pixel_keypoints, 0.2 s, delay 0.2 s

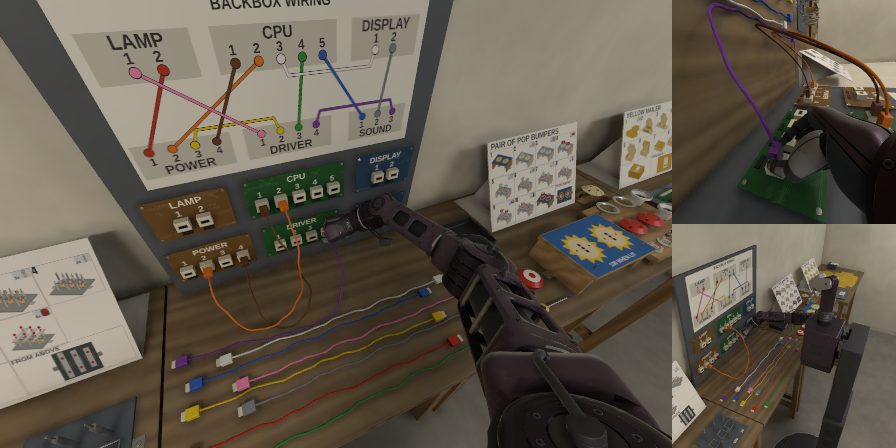R -17 33 777, -31 13 94, -88 34 -33, 12, tips 14 23 104, 13 57 106, 6 37 53, -8 36 47, -18 35 43. Base. Head -23 43. Camera 1527, 0 -73 -68

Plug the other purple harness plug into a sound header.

R510503455501508464488515460t499496500i499503499m500500509r500499506l500498504 B500500500
